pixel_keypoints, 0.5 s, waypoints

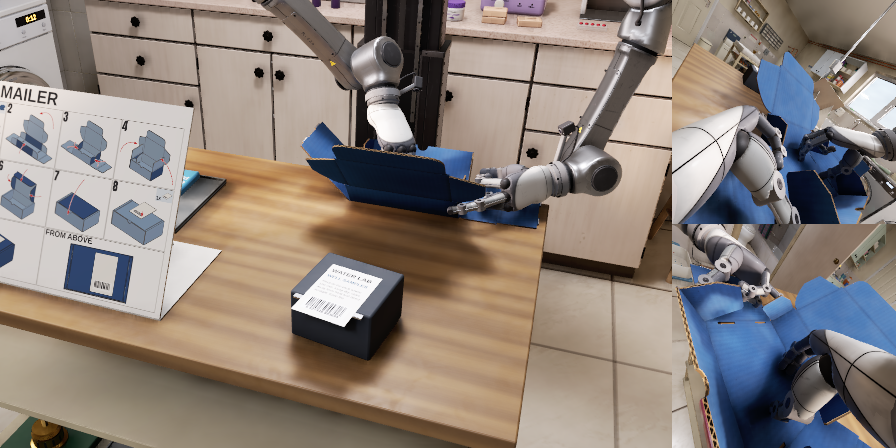R 111 -78 1292, -8 87 49, 29 49 -82, 49, tips 13 18 134, 26 84 135, 7 83 135, -10 43 72. L 241 -76 1247, -86 -4 51, 48 -41 77, 104, tips 6 32 123, 20 -32 93, 5 -154 121, -11 -43 71. Base. Camera 1410, 1 -86 -51

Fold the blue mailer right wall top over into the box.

R564357505549431507563458504t500498501i502505501m500500500r500499501 L691425526634414519619442518t500500500i500498492m501506504r500500500 B500500500
